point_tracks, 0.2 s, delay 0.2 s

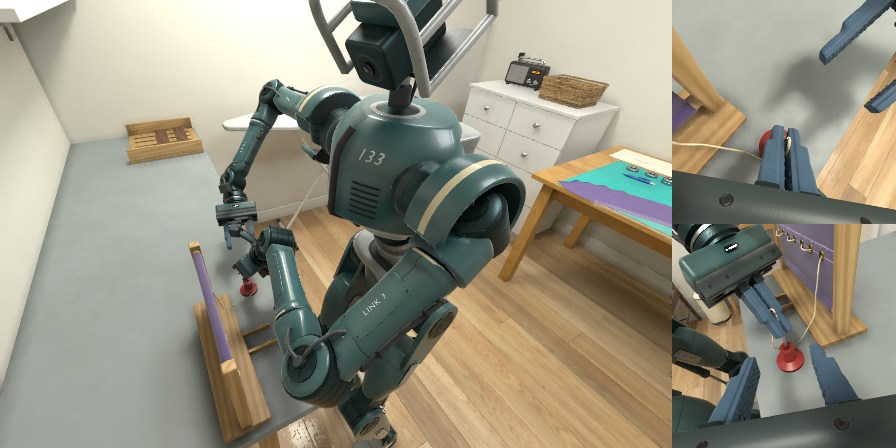R -265 52 878, 25 87 -43, -96 15 -25, 50. L -238 122 832, -54 41 74, 56 -48 67, 3. Base. Camera 685, 3 -80 -60
0: (235.1, 205.5, 0.930)
1: (252.7, 239.8, 0.887)
2: (226.6, 243.9, 0.869)
10: (261.1, 254.0, 0.743)
11: (247.9, 266.8, 0.840)
12: (241.4, 271.8, 0.824)
base: (0.000, 0.000, 0.000)

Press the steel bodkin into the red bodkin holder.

10: (261.2, 255.3, 0.745)
11: (247.6, 268.2, 0.841)
12: (241.7, 272.7, 0.827)
